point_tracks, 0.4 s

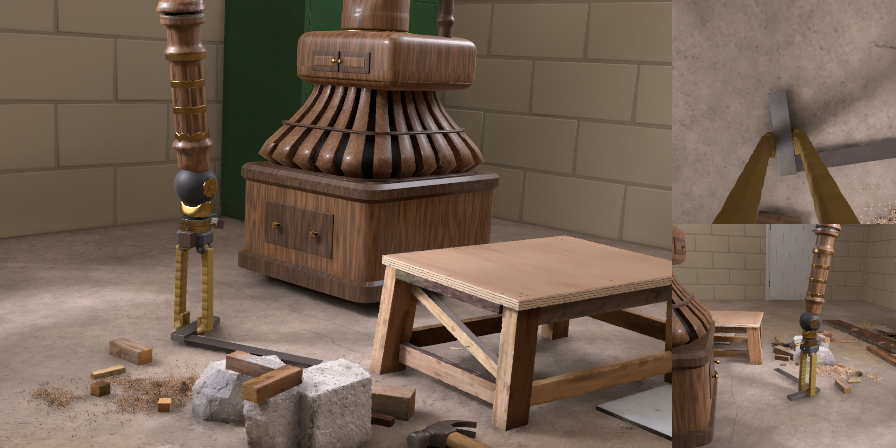R -325 227 2041, -5 98 19, 94 11 -33, 33. Camera 638, 5 -98 -18
0: (193.4, 271.5, 2.019)
1: (182.2, 320.9, 2.050)
2: (202.8, 324.3, 2.032)

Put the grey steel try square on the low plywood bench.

0: (197.0, 235.3, 1.999)
1: (192.2, 286.7, 2.024)
2: (200.1, 287.9, 2.018)
